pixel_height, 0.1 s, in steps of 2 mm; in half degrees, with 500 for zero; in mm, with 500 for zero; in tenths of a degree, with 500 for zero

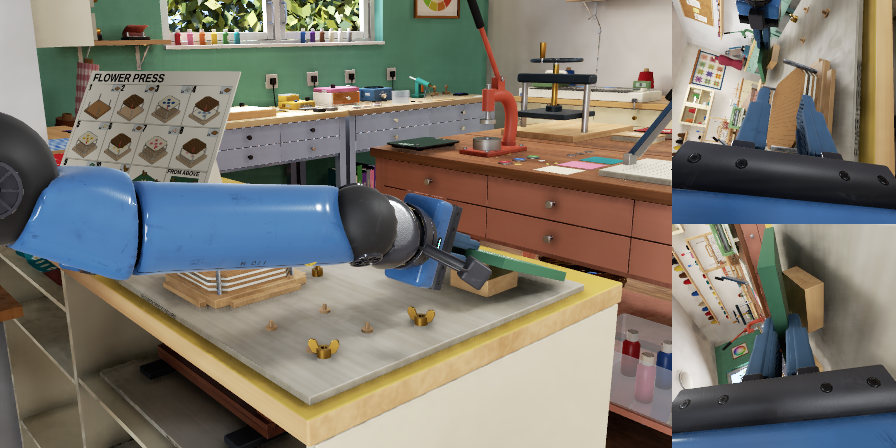R 148 247 793, 58 36 73, -28 93 -23, 12. L -218 240 817, 98 18 -12, -19 97 -16, 30. Base. Camera 1163, -1 25 97, 100 2 0

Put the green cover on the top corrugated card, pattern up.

R461251458499499501489 L146243464492494503503 B500500500
